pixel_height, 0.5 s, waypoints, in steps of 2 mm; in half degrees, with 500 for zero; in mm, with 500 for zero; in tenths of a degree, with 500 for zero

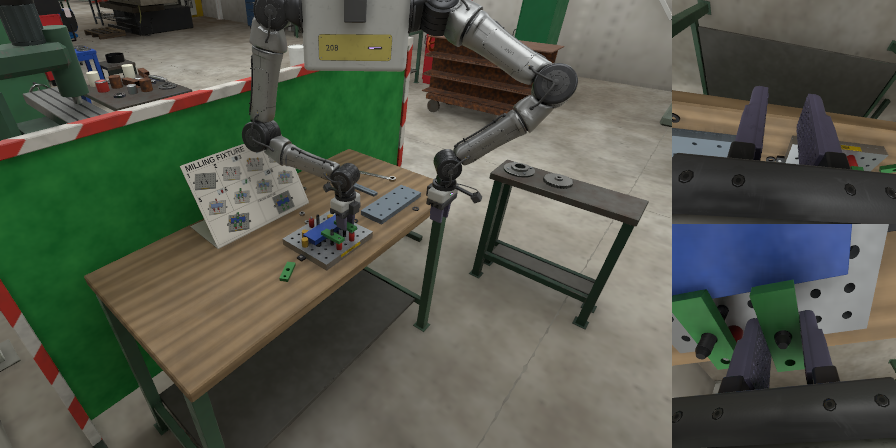R 27 774 1129, 0 100 0, 67 0 74, 27. L 320 699 1062, 0 100 0, -67 0 -74, 28. Base. Camera 1739, 0 57 82, 100 1 0

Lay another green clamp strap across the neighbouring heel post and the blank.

R344225477500500500515 L438214520 B500500500
